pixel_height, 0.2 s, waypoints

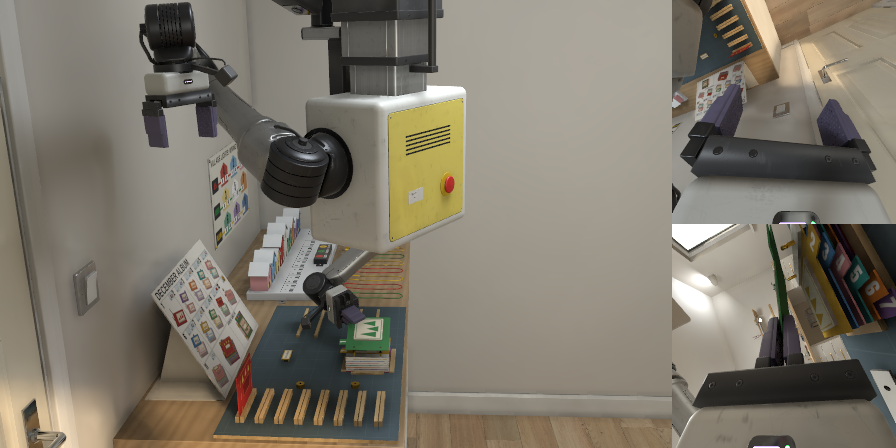R 28 755 1755, 56 20 -80, 4 96 27, 5. L -258 184 1221, 3 100 -1, -62 1 -78, 94. Base. Camera 855, -1 27 96, 100 3 0

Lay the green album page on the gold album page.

R356322095500500500495 L183134671 B500500500
